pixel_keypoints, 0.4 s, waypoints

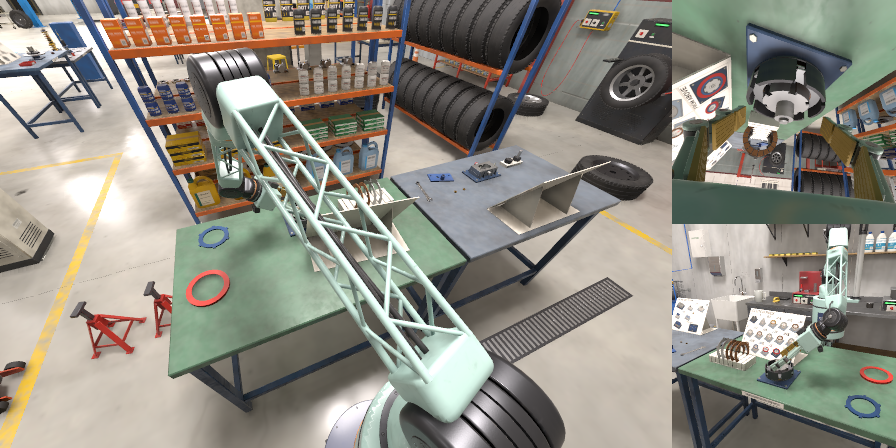R -160 -87 1155, 63 17 76, -55 -60 59, 142. Base. Camera 1712, 0 -71 -71

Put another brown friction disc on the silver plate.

R454447483483476480467441485 B500500500
